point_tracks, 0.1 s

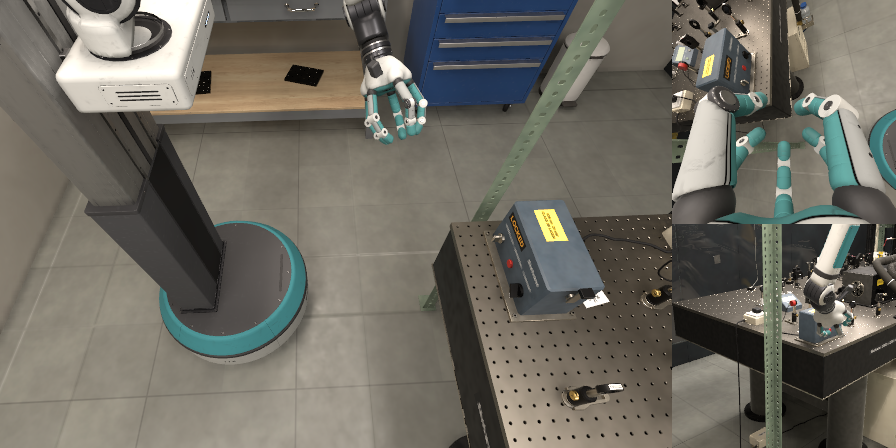R 133 -191 765, 31 94 15, -30 -6 95, 57, tips 0 -44 147, 32 -10 147, 19 27 147, -19 27 147, -32 -10 147. Camera 1614, 0 -54 -84
0: (382.2, 74.0, 0.746)
1: (407.9, 128.1, 0.728)
2: (390.4, 134.8, 0.802)
3: (0.000, -0.044, 0.147)
4: (0.032, -0.010, 0.147)
5: (0.019, 0.027, 0.147)
6: (-0.019, 0.027, 0.147)
7: (-0.032, -0.010, 0.147)

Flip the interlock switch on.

0: (384.9, 78.8, 0.738)
1: (404.9, 136.7, 0.735)
2: (394.6, 138.2, 0.794)
3: (0.000, -0.032, 0.146)
4: (0.026, -0.008, 0.146)
5: (0.015, 0.022, 0.146)
6: (-0.015, 0.022, 0.146)
7: (-0.026, -0.008, 0.146)
